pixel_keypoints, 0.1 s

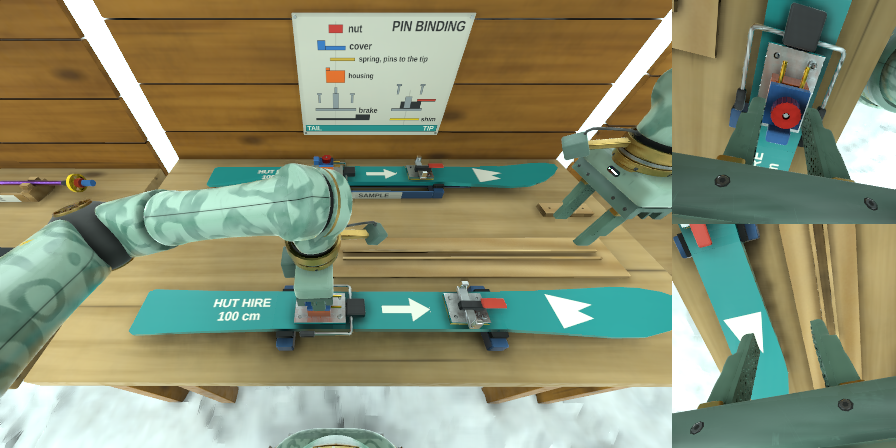R 388 2 413, 0 66 75, 1 -75 66, 46. L -28 116 428, 0 66 75, 2 75 -66, 33. Base. Head 0 49. Camera 507, 0 -66 -75

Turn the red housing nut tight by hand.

R802407500 L478538493490619500476582490 B500500500
